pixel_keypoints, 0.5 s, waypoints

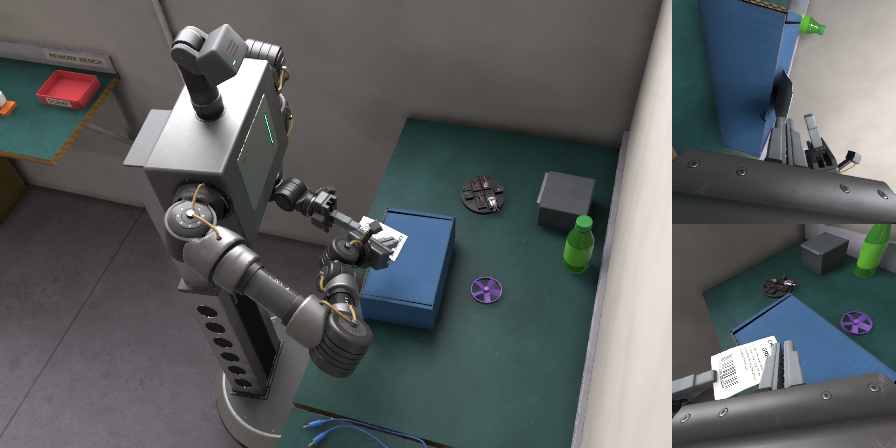R 139 46 1838, 64 -15 75, 71 49 -50, 4. L 52 9 1953, 85 43 -31, 1 -59 -80, 0. Base. Camera 1664, -13 -62 -78

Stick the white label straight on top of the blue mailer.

R548552488571533491580542489 L494483471534508477534512474 B500500500
